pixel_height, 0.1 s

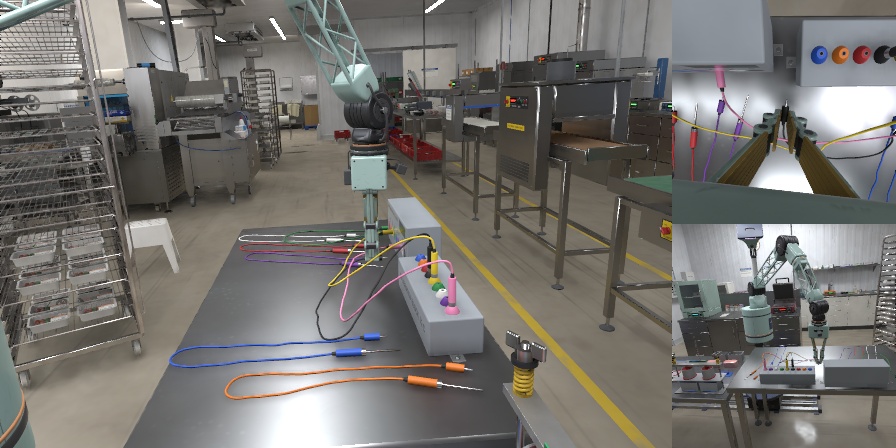R 66 390 1106, -1 100 -1, -11 -1 -99, 12. Base. Camera 473, -2 27 96, 100 6 0

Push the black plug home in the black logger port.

R377247077501486499488
